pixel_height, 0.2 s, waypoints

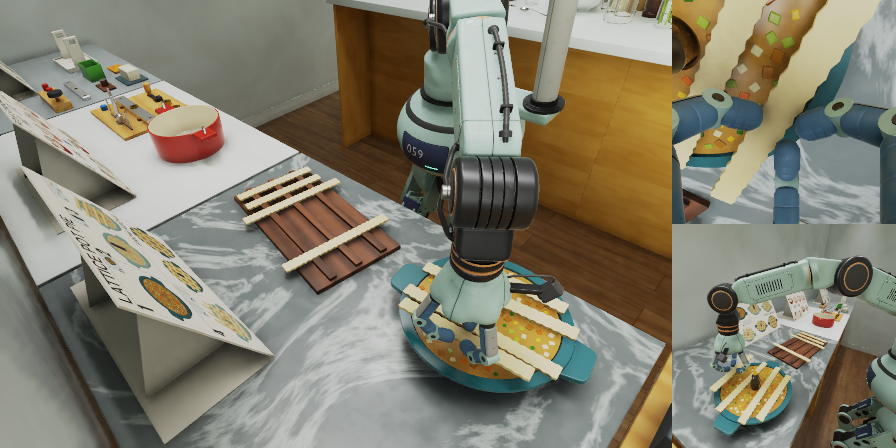R 135 510 348, 0 100 1, -64 0 -77, 21, tips 0 -24 133, 13 10 131, -13 10 130. Base. Camera 597, -5 64 77, 100 7 0

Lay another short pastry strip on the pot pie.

R456352056500500500486t500506497i498496498m501497499 B500500500
